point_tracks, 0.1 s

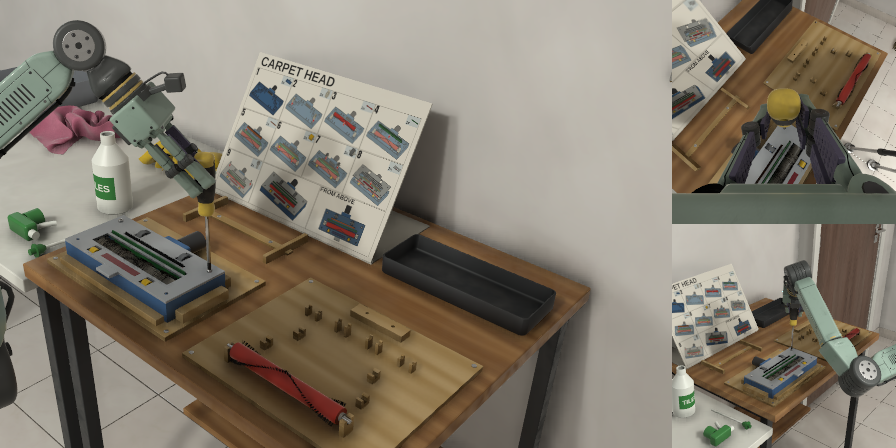R -204 -74 1136, 62 71 33, -10 49 -87, 32. Base. Camera 706, 4 -87 -48
0: (142.9, 113.0, 1.097)
1: (203.5, 166.4, 1.159)
2: (194.7, 181.2, 1.114)
base: (0.000, 0.000, 0.000)

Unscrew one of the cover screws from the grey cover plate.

0: (156.2, 106.5, 1.091)
1: (203.9, 168.6, 1.159)
2: (195.6, 182.3, 1.116)
